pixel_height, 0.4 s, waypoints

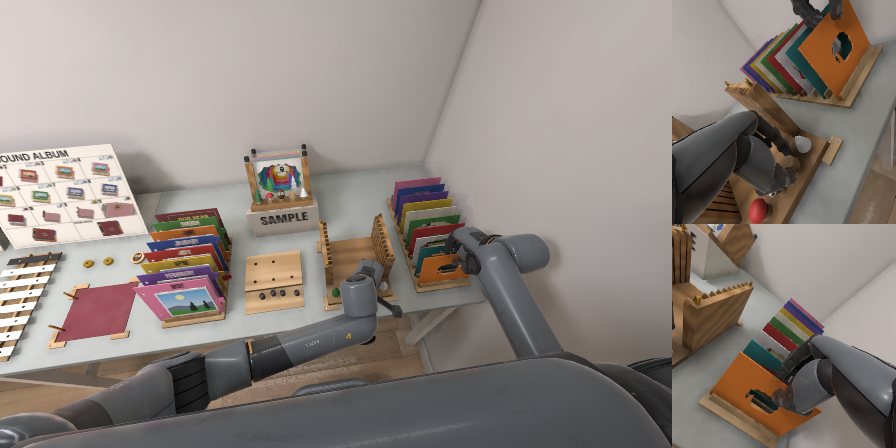R 319 643 345, 0 100 0, -15 0 99, 13, tips 17 32 124, 25 62 125, 6 62 125, -13 40 67. L 101 735 298, 2 100 2, -32 3 -95, 6, tips 16 -30 123, 25 -60 125, 6 -45 63, -14 -42 56. Base. Head -8 55. Camera 776, 0 82 57, 100 0 0

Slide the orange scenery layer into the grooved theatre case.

R452255132500501501487t500507500i499494500m500494500r500500501 L370284042499500501499t500501500i500499500m500501501r500500500 B500500500
